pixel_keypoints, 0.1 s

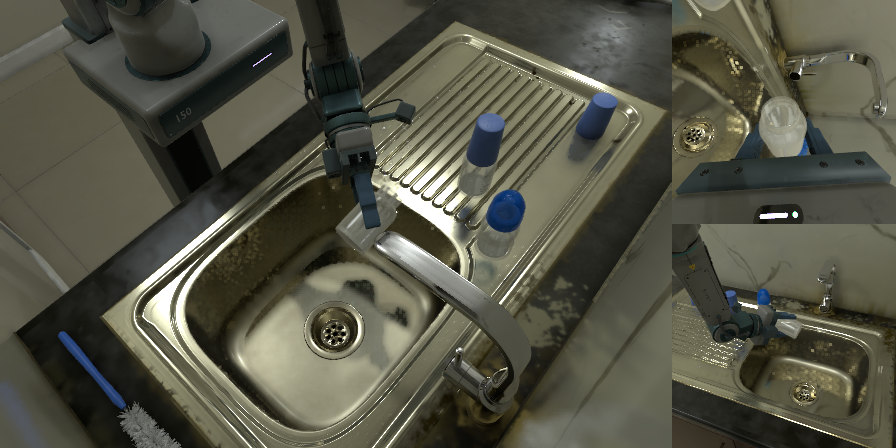R 48 -2 666, 21 97 -15, 0 -15 -99, 53. Camera 1516, -7 -55 -83

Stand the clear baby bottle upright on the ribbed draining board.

R523340511556455518547453533
